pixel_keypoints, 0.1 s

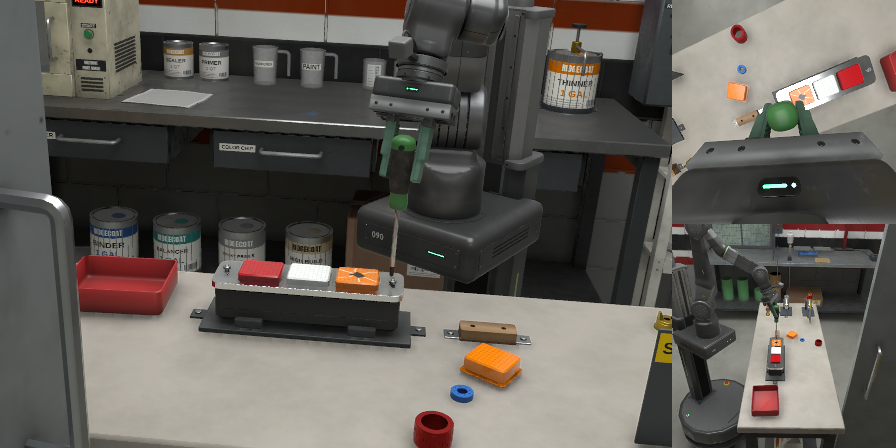R 88 -71 1052, -20 98 -1, -92 -18 34, 32. Base. Camera 546, 5 -93 -36

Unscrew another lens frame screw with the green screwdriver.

R592292493570422502558417497 B500500500
